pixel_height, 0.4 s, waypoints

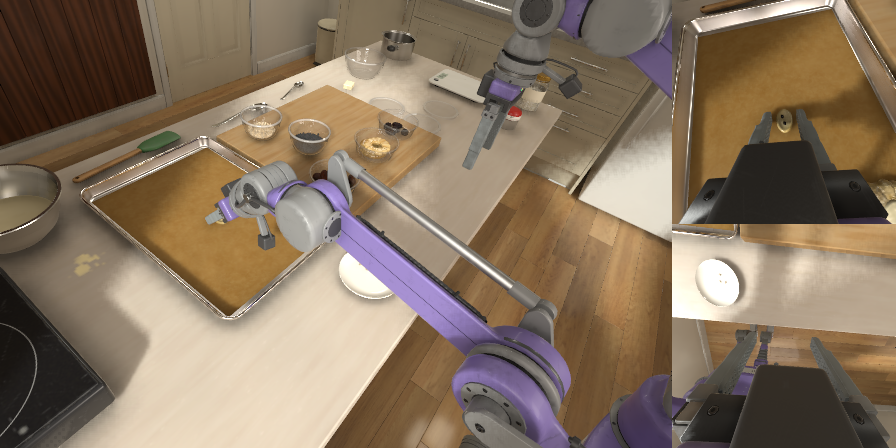R 306 361 588, 0 100 0, 60 0 80, 80. L -169 570 580, -48 74 47, 70 0 71, 36. Camera 588, 9 70 71, 99 -12 0

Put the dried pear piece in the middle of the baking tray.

R478151227 L220204046502500501540
